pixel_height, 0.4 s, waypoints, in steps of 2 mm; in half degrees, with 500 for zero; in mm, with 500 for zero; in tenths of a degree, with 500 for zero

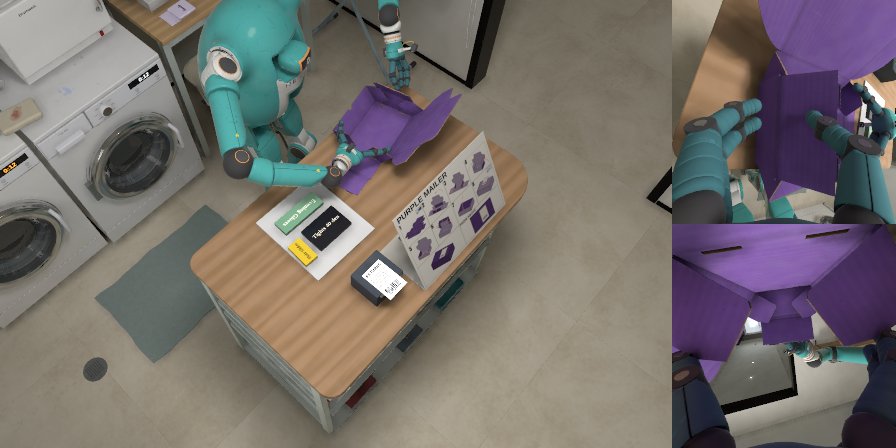R 42 1606 1232, 49 21 85, -86 -7 51, 126, tips 0 -94 133, 12 93 134, -12 92 135. L 171 1575 1430, 18 74 -65, -44 -53 -73, 49, tips 0 33 146, 12 -32 146, -12 -34 146. Base. Camera 2575, -3 87 48, 100 4 0

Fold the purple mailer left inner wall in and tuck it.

R364135484500500500500t500502501i500499501m500499500 L401081502497501503501t500500500i500500500m500500500 B500500500
